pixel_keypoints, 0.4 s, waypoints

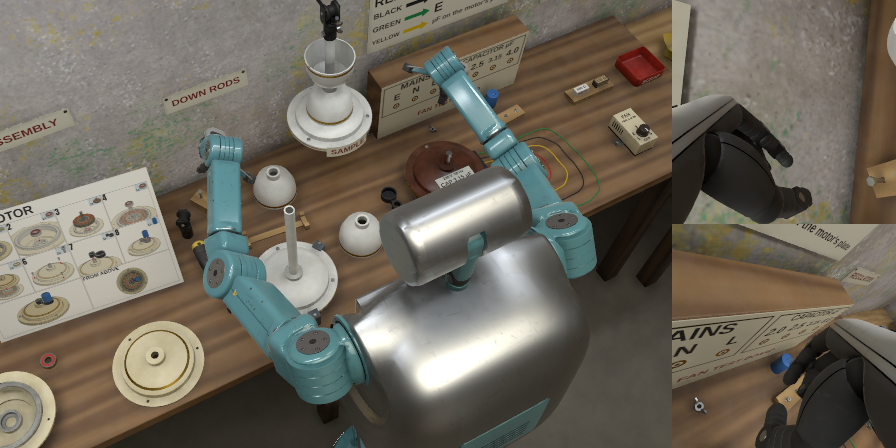R 278 -316 1885, -1 54 84, 56 -70 45, 13, tips 17 27 106, 17 67 108, 6 44 74. L -308 -145 1775, -51 43 75, -7 84 -54, 14, tips 15 -26 125, 15 -67 125, 6 -44 75. Base. Camera 2452, 1 -53 -84

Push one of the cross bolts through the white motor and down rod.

R616294547604345546611334545t500500500i499500500m500500500 L390405548368452545371430546t500500500i500499500m500500500 B500500500
